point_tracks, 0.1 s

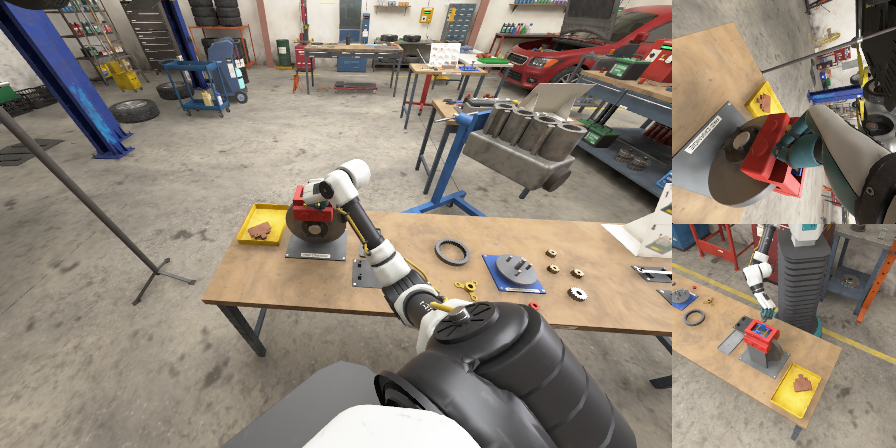R -61 -57 747, 2 27 96, -100 -5 3, 0, tips 19 38 126, 17 48 125, 6 43 74, -10 40 66, -22 39 60. Base. Head -35 44. Camera 749, 0 -71 -70
0: (312.7, 191.1, 0.631)
1: (319.8, 206.0, 0.746)
2: (313.9, 205.7, 0.747)
3: (0.019, 0.038, 0.126)
4: (0.017, 0.048, 0.125)
5: (0.006, 0.043, 0.074)
6: (-0.010, 0.040, 0.066)
7: (-0.022, 0.039, 0.060)
base: (0.000, 0.000, 0.000)
head: (-0.618, 0.774)

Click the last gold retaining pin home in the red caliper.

0: (313.3, 191.0, 0.637)
1: (320.5, 205.5, 0.752)
2: (314.4, 205.2, 0.753)
3: (0.015, 0.040, 0.125)
4: (0.016, 0.052, 0.126)
7: (-0.021, 0.039, 0.060)
